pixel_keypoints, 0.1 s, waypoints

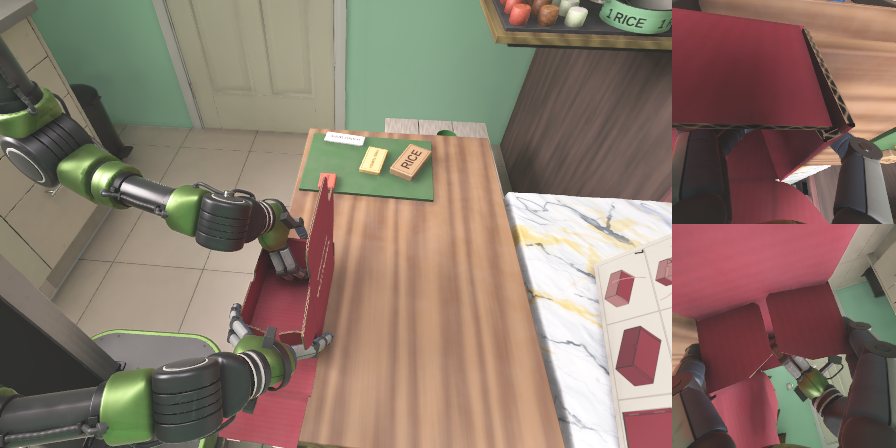R -104 172 672, -2 -19 98, -97 -23 -6, 126, tips 0 -92 134, 12 64 148, -12 70 147. L -64 67 791, 44 57 70, 10 -80 59, 51, tips 0 34 146, 12 -35 144, -12 -33 146. Base. Camera 663, -1 -66 -75

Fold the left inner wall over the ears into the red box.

R428704501480662501397635501t500508505i500494501m500491503 L435501504470527506464576500t500500500i500483502m500499499 B500500500
